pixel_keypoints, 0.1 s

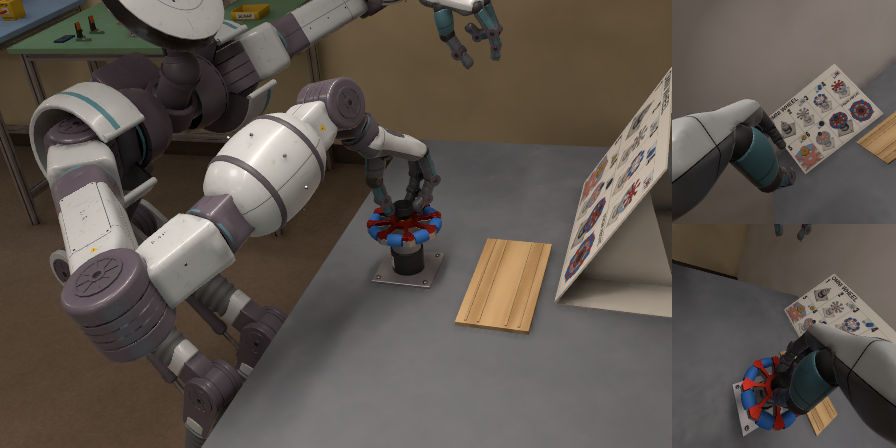R 116 -38 1370, 13 86 50, 91 -30 29, 26, tips 23 34 153, 34 79 154, 9 82 154. L 279 -326 1499, 43 83 36, -77 12 63, 22, tips 21 -29 153, 22 -87 155, 9 -55 92. Camera 815, -13 -85 -50

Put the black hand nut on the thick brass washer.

R559374500556468505573465495t502529490i498485495m500484494 L619161500632252501654243499t500500500i500501499m500500500
